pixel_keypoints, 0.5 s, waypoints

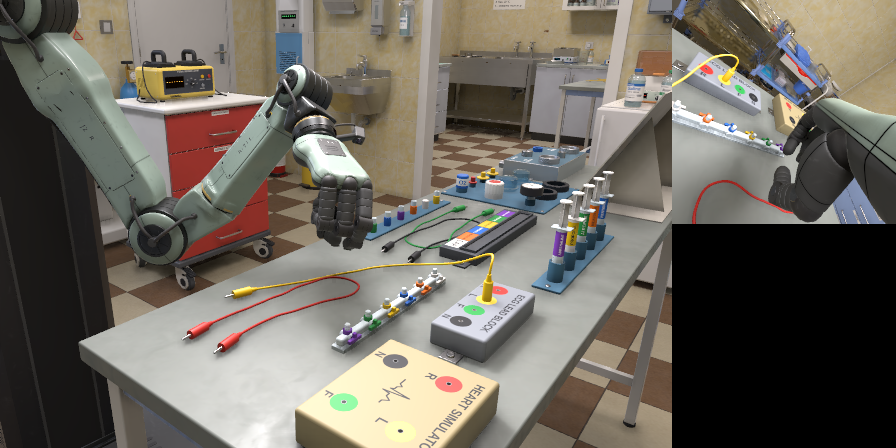R 4 36 774, -8 99 8, 44 10 -89, 9, tips 22 37 129, 24 76 131, 8 53 89, -13 48 80. Base. Camera 375, 1 -94 -33

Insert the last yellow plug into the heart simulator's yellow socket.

R448442571421556538431560551t500500500i500499500m500500500r500500499 B500500500
